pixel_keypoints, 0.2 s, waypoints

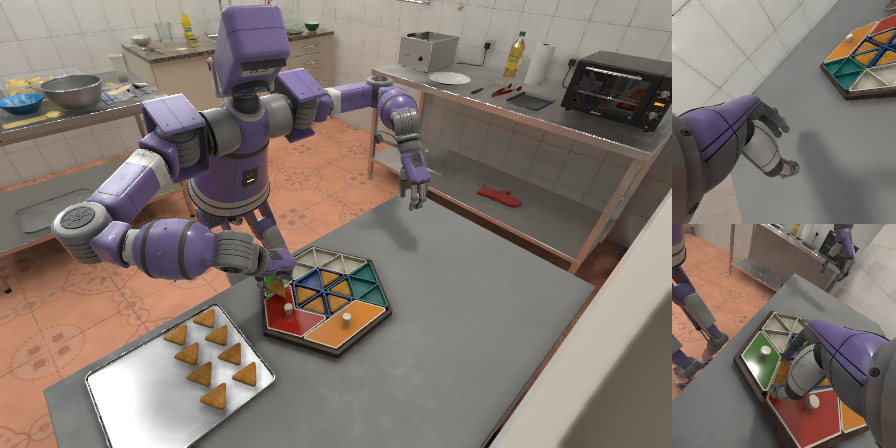R -150 140 876, -12 71 69, 73 -41 55, 27, tips 15 17 124, 15 75 125, 6 44 66, -10 41 59. L 215 -73 1059, -2 79 62, -35 -58 73, 50, tips 15 -15 125, 24 -79 126, 7 -79 125, -10 -40 66. Base. Camera 1602, 2 -79 -62

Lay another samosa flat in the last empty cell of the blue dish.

R461526524452576530463567521t500506499i501494499m500500500r500500500 L577408500566454497576471503t500500500i500500500m500500500r500500500 B500500500
